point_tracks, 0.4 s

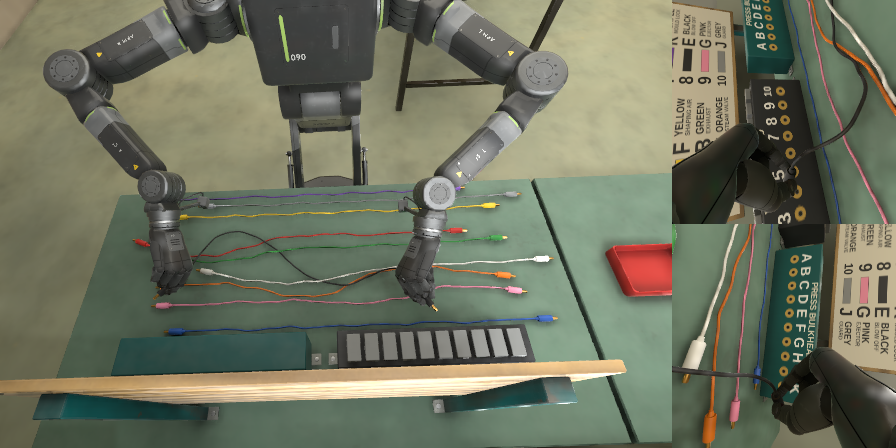R -379 140 762, -49 80 35, 70 60 -38, 0, tips 14 36 124, 17 58 125, 7 45 62, -10 43 55, -22 42 51. L 192 156 733, 44 85 30, 81 -52 29, 2, tips 15 -35 124, 16 -58 125, 7 -45 62, -10 -43 56, -22 -42 51. Base. Camera 809, -3 -50 -87
0: (182.7, 243.7, 0.720)
1: (162.6, 282.6, 0.766)
2: (167.3, 288.7, 0.759)
3: (0.014, 0.036, 0.124)
4: (0.017, 0.058, 0.125)
5: (0.007, 0.045, 0.062)
6: (-0.010, 0.043, 0.055)
7: (-0.022, 0.042, 0.051)
10: (403.5, 249.7, 0.698)
11: (428.4, 293.0, 0.736)
12: (420.9, 298.9, 0.730)
13: (0.015, -0.035, 0.124)
14: (0.016, -0.058, 0.125)
15: (0.007, -0.045, 0.062)
16: (-0.010, -0.043, 0.056)
17: (-0.022, -0.042, 0.051)
base: (0.000, 0.000, 0.000)

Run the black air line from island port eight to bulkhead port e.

0: (197.4, 252.6, 0.708)
1: (183.2, 299.2, 0.746)
2: (190.4, 303.4, 0.740)
3: (0.020, 0.059, 0.115)
4: (0.020, 0.034, 0.115)
5: (0.007, 0.045, 0.063)
6: (-0.010, 0.043, 0.056)
7: (-0.021, 0.042, 0.051)
10: (395.0, 247.5, 0.701)
11: (413.2, 296.0, 0.734)
12: (404.8, 299.8, 0.730)
13: (0.017, -0.044, 0.121)
14: (0.018, -0.048, 0.121)
15: (0.007, -0.045, 0.063)
17: (-0.021, -0.041, 0.051)
